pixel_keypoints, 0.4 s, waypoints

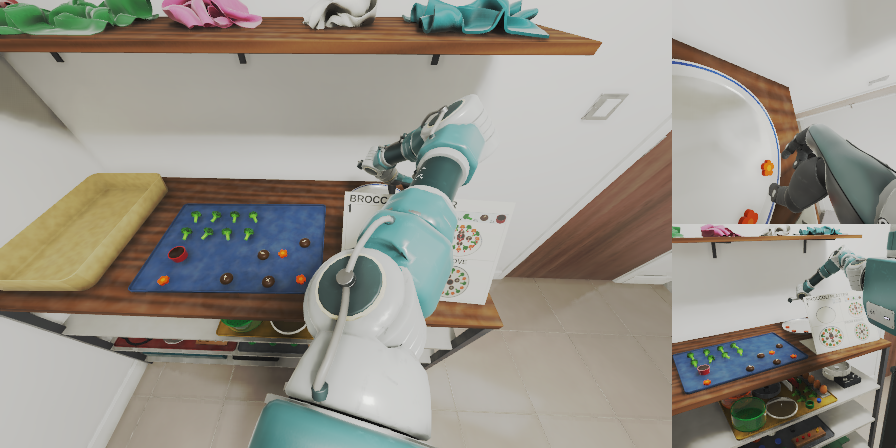R 245 -81 838, 24 84 49, 80 -45 39, 24, tips 14 20 124, 15 74 125, 7 44 73, -10 40 64, -21 39 58. Base. Head -76 48. Camera 641, 0 -67 -75

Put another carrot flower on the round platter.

R524411494524460506532449520t500500500m500500501r500500501l500500501 B500500500
